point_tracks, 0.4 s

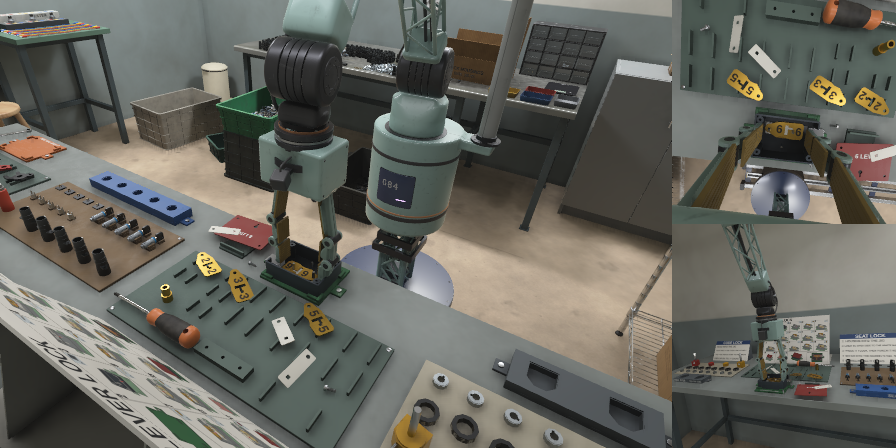R -61 65 766, -5 82 57, -85 -34 41, 83. Base. Camera 1386, 5 -83 -56
0: (302.6, 203.1, 0.698)
1: (325.4, 268.1, 0.745)
2: (280.4, 247.6, 0.787)
base: (0.000, 0.000, 0.000)

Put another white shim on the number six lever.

0: (302.4, 201.2, 0.696)
1: (324.0, 266.0, 0.744)
2: (281.4, 246.4, 0.784)
